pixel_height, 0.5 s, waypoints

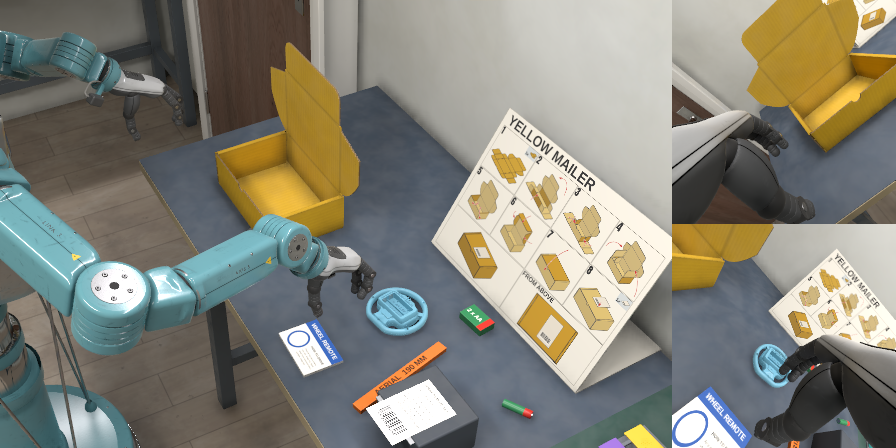R 2 1102 1057, 3 100 -2, 81 -1 58, 64, tips 15 7 124, 21 86 126, 4 86 125. L -354 1060 1486, 12 99 0, -87 11 -49, 71, tips 15 -4 124, 22 -90 126, 4 -89 125. Base. Camera 1214, 0 66 75, 100 0 0

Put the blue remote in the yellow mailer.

R338298110499500501501t500500500i500500500m500500500 L157126153500500500499t500500500i501499500m500500500 B613511499
